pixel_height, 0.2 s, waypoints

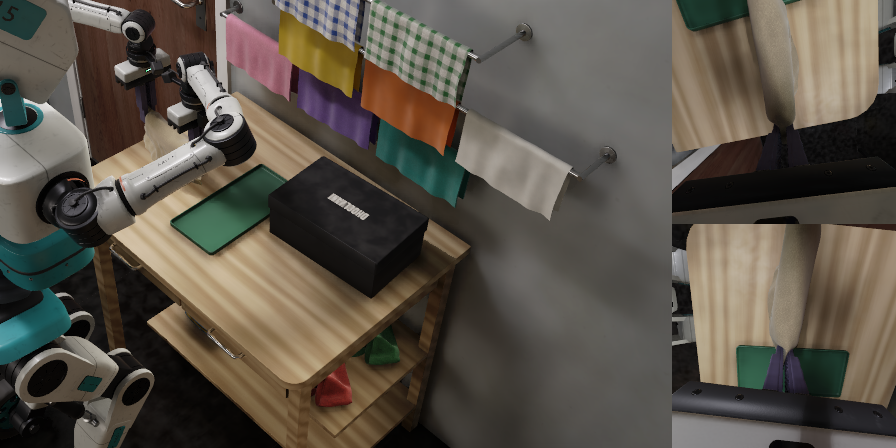R -235 1363 1605, 0 100 0, 73 0 68, 5. L -380 1364 1760, 0 100 1, -73 0 -68, 10. Base. Camera 1480, 5 70 72, 100 -7 0

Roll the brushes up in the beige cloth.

R199161105500500501501 L148118105499500500498 B500500500
